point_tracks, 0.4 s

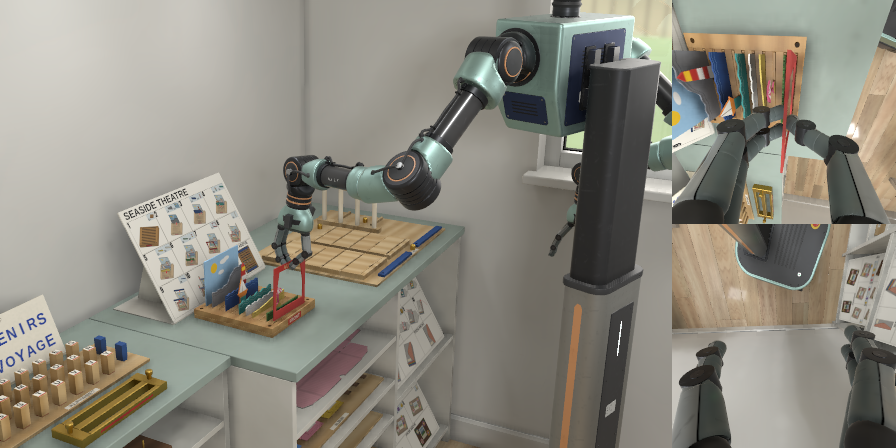R 675 84 2286, 0 95 32, -89 -15 42, 126, tips 0 -75 146, 12 74 147, -12 74 147. L -112 94 1990, -15 93 34, 86 29 -41, 0, tips 0 9 144, 12 -5 146, -12 -5 146. Base. Camera 882, 0 -95 -32
0: (583.2, 212.2, 2.247)
1: (606.1, 257.8, 2.255)
2: (552.2, 249.2, 2.316)
3: (0.000, -0.075, 0.146)
4: (0.012, 0.074, 0.147)
5: (-0.012, 0.074, 0.147)
10: (295.4, 215.5, 1.950)
11: (292.2, 263.2, 1.986)
12: (285.2, 260.6, 1.994)
13: (0.000, 0.009, 0.144)
14: (0.012, -0.005, 0.146)
15: (-0.012, -0.005, 0.146)
base: (0.000, 0.000, 0.000)

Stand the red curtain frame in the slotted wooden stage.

0: (583.2, 212.2, 2.247)
1: (606.1, 257.8, 2.255)
2: (552.3, 249.2, 2.317)
10: (295.9, 217.0, 1.951)
11: (293.2, 264.4, 1.989)
12: (286.2, 261.9, 1.997)
13: (0.000, -0.019, 0.126)
14: (0.012, 0.018, 0.132)
15: (-0.012, 0.018, 0.132)
base: (0.000, 0.000, 0.001)
